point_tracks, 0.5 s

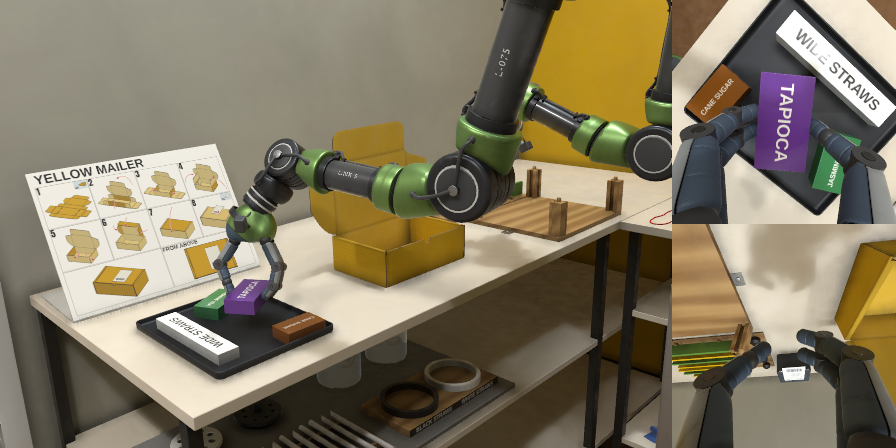R 350 -122 1579, -24 79 56, -74 22 -63, 28, tips 0 -23 145, 12 22 146, -12 22 146. L -153 117 1182, -3 100 -6, -98 -1 21, 50, tips 0 33 145, 12 -33 146, -12 -33 147. Base. Camera 1306, -5 -96 -28
0: (502.8, 126.9, 1.512)
1: (489.6, 169.7, 1.594)
2: (477.4, 173.2, 1.564)
3: (0.000, -0.023, 0.145)
4: (0.012, 0.022, 0.146)
5: (-0.012, 0.022, 0.146)
10: (250.5, 221.7, 1.189)
11: (229.5, 288.9, 1.190)
12: (267.0, 290.3, 1.175)
13: (0.000, 0.033, 0.145)
14: (0.012, -0.033, 0.146)
15: (-0.012, -0.033, 0.147)
base: (0.000, 0.000, 0.000)

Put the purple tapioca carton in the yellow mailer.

0: (502.7, 126.8, 1.512)
1: (489.6, 169.7, 1.594)
2: (477.5, 173.1, 1.564)
4: (0.012, 0.021, 0.146)
10: (265.0, 218.1, 1.196)
11: (252.3, 284.6, 1.210)
12: (282.7, 284.1, 1.207)
13: (0.000, 0.024, 0.143)
14: (0.012, -0.025, 0.145)
15: (-0.012, -0.025, 0.145)
